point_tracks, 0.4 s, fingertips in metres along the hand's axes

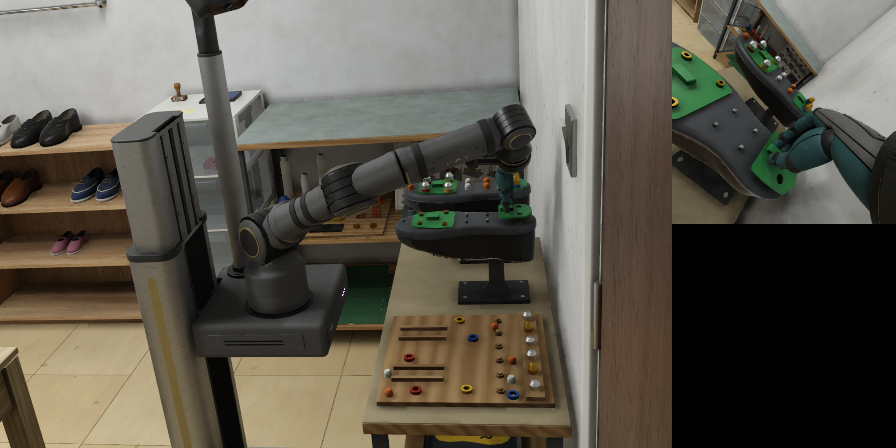R 336 -39 1561, 10 92 38, 16 -39 91, 8, tips 13 29 105, 18 49 106, 4 50 105. Base. Camera 790, -11 -92 -38
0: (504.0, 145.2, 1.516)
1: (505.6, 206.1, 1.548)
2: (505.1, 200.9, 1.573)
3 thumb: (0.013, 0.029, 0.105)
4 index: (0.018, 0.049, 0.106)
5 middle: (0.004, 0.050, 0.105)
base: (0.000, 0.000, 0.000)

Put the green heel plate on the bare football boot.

0: (504.1, 146.8, 1.516)
1: (505.8, 206.8, 1.553)
2: (505.4, 203.1, 1.571)
3 thumb: (0.015, 0.038, 0.103)
4 index: (0.018, 0.044, 0.104)
5 middle: (0.004, 0.047, 0.104)
